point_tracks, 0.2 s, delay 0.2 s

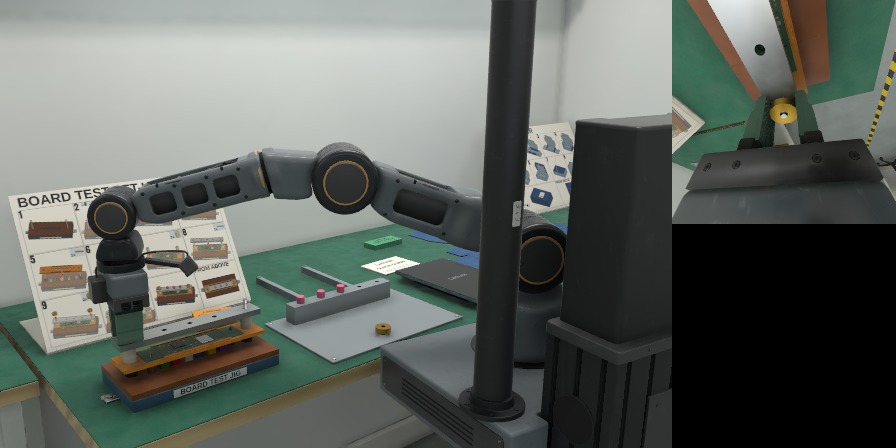R -323 165 1048, 0 97 25, 51 21 -83, 27. Base. Camera 1322, -1 -97 -25
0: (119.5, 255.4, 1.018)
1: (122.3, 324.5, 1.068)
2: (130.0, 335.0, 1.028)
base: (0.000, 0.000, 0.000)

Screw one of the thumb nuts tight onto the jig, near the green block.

0: (120.2, 255.3, 1.019)
1: (126.4, 322.1, 1.077)
2: (126.8, 337.4, 1.020)
